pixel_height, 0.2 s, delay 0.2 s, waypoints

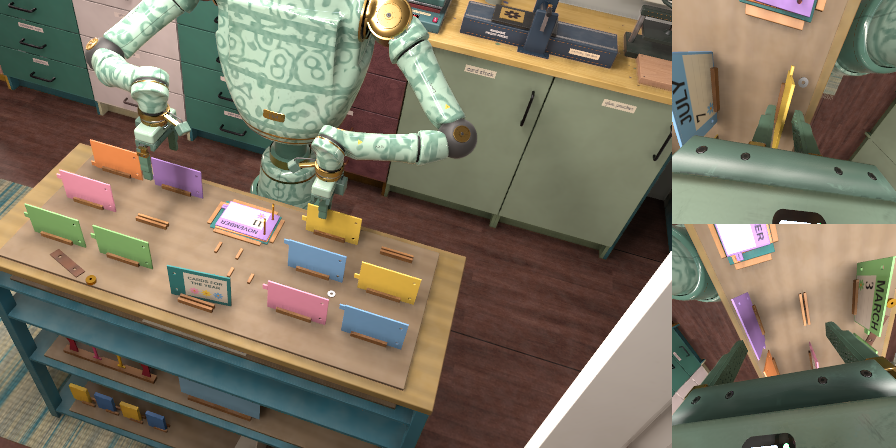R -331 978 1124, 0 100 0, -31 0 -95, 110. L 74 1066 1080, 1 100 0, 31 0 95, 24. Base. Camera 1166, 7 72 69, 100 -10 0

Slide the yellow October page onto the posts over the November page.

R161159188 L324207104500500500476 B501500501
